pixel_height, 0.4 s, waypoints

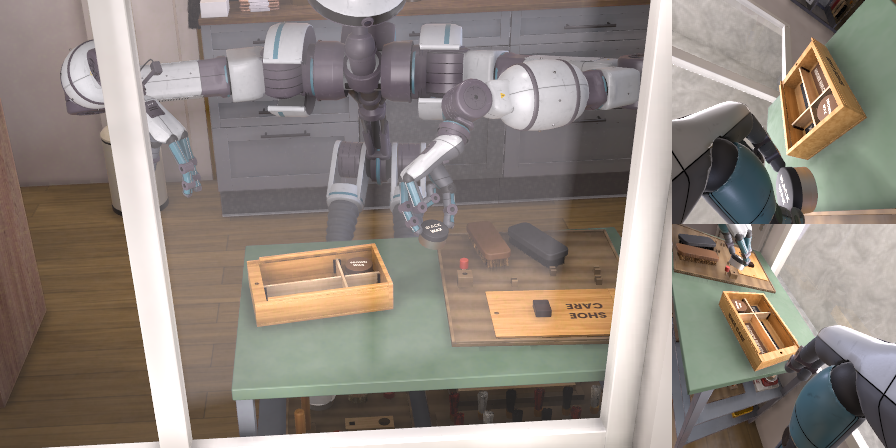R -367 796 1731, 0 100 0, 72 0 -69, 119, tips 21 -14 152, 30 130 154, 6 130 155. L 158 869 1626, 16 88 -46, 91 5 42, 30, tips 22 -23 153, 22 -93 154, 9 -55 79. Camera 1002, -2 47 88, 100 4 0

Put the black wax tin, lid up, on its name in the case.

R170174206500500500500t500500500i500500500m500500500 L366242126512444501485t501482497i502518497m500500500
